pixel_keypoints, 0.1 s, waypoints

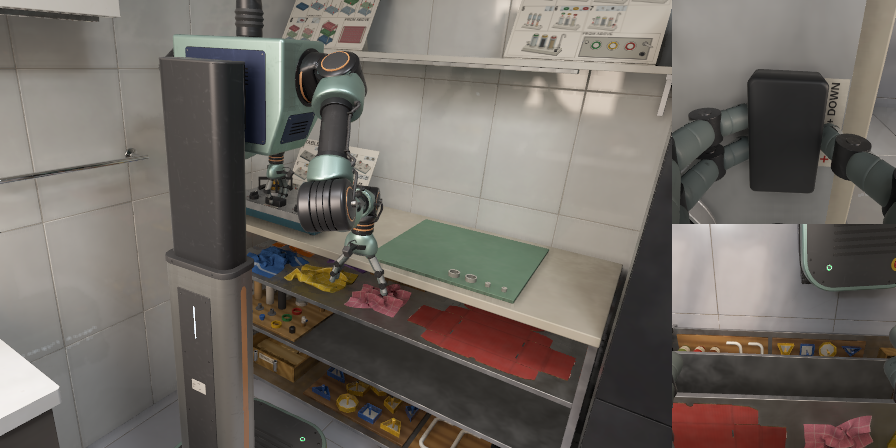R 60 158 1264, -5 94 35, -87 -21 45, 126, tips 0 -75 146, 12 74 147, -12 74 147. L -240 -101 1896, -5 94 35, -57 26 -78, 38, tips 0 28 145, 12 -27 146, -12 -26 146. Base. Camera 1446, 5 -94 -34

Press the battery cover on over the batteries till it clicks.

R524524501546597500498576500i500500500m500500500 L440425502436469505443466499t500475491i500520494m500520494 B500500500
